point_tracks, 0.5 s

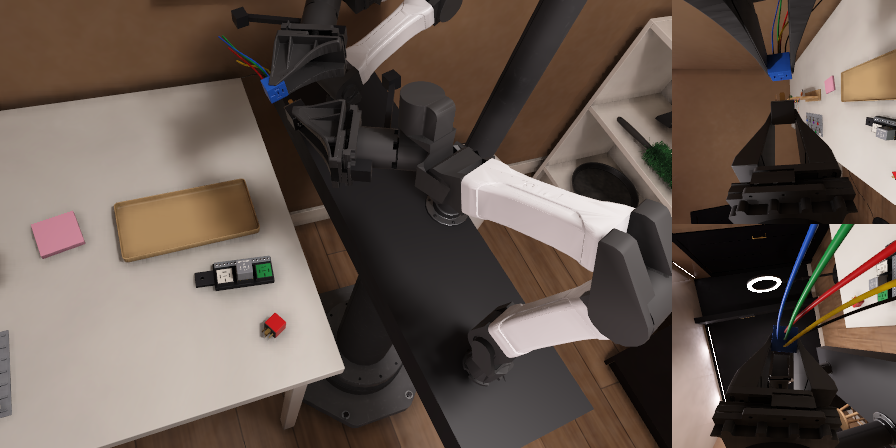R -91 -211 784, -16 91 -38, 11 40 91, 29. L -51 -157 755, -99 -9 11, 6 43 90, 27. Camera 891, 13 -53 -84
0: (290.4, 25.3, 0.830)
1: (271.8, 74.5, 0.761)
2: (278.8, 95.3, 0.806)
10: (381.8, 121.8, 0.742)
11: (302.3, 126.0, 0.776)
12: (298.3, 106.1, 0.734)

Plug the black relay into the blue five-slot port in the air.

0: (295.7, 11.2, 0.814)
1: (286.5, 61.4, 0.747)
2: (289.1, 79.4, 0.783)
10: (387.6, 105.6, 0.745)
11: (306.2, 108.8, 0.767)
12: (304.6, 93.0, 0.733)
